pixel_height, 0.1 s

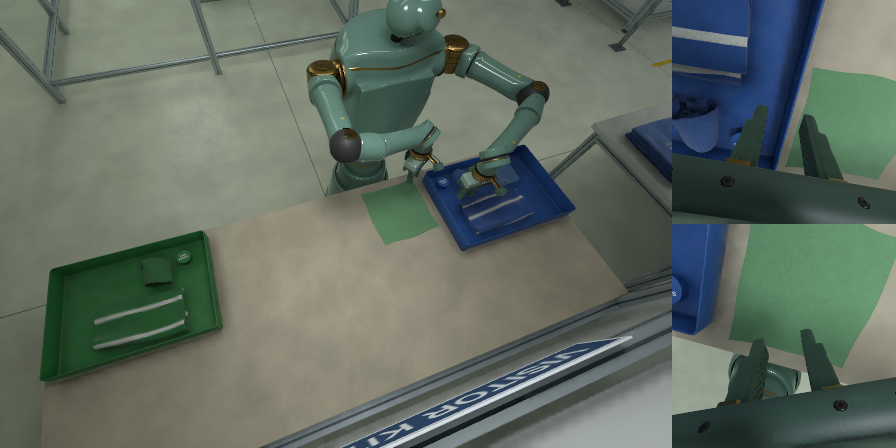R 325 916 673, 7 100 -6, -65 0 -76, 33. L 508 915 600, 0 100 1, -94 0 -33, 32. Base. Camera 1094, 4 89 46, 100 -4 0

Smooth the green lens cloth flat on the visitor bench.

R405174167502516503500 L462197175500500500500 B500500500
